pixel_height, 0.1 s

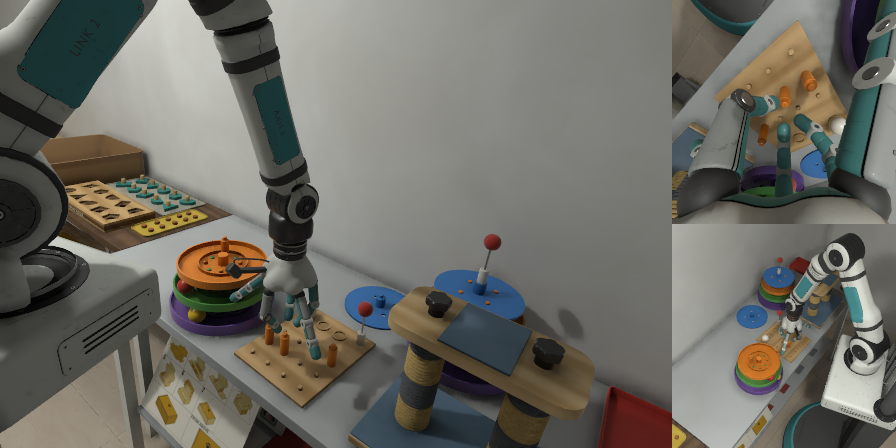R -50 495 636, 0 100 0, 65 0 76, 27, tips 0 -22 147, 113 -37 129, 12 17 146, -12 17 146, -112 -36 130. Base. Camera 583, 4 40 91, 100 -9 0

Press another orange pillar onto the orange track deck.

R285321086500500500501t500500500i499500500m500500500r500500500l498499498
